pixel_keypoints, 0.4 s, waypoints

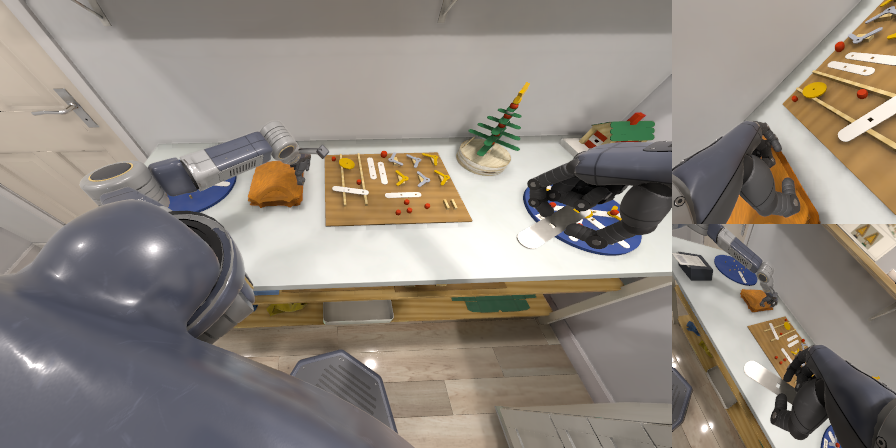R 283 0 291, -1 60 80, -47 -71 53, 10, tips 17 29 107, 18 63 108, 6 45 64, -10 42 58, -22 42 53. L -105 -161 762, 0 60 80, -16 79 -59, 26, tips 16 -19 106, 17 -75 108, 6 -44 74, -10 -40 66, -22 -39 59. Base. Head 32 53. Camera 584, 0 -60 -80

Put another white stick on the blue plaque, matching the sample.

R823376499723507509708491491t500502498i500495498m500500500r500500500l500500500 L516397517513450511515433518t500500500i499499500m500500500r500500500l500500500 B500500500
